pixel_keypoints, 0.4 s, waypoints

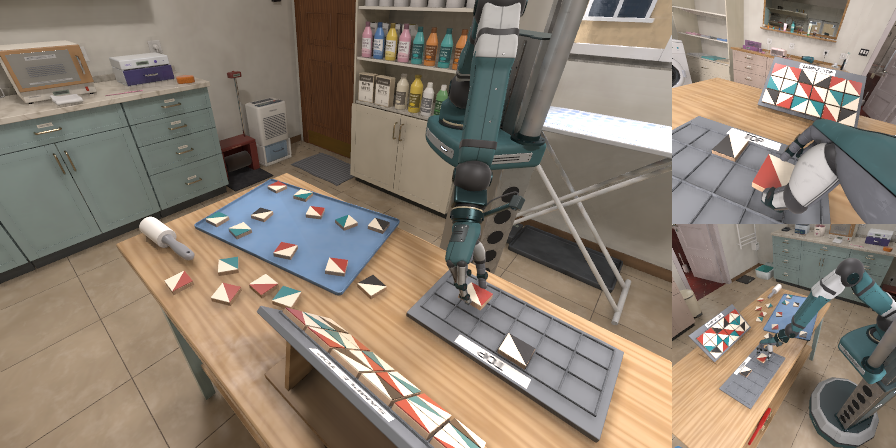R 279 135 654, 33 92 20, -75 39 -53, 28, tips 15 17 124, 15 75 125, 6 45 62. Base. Camera 554, -1 -82 -58

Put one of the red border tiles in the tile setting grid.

R647540466666614467660628476t501512498i502488498m500499500 B500500500
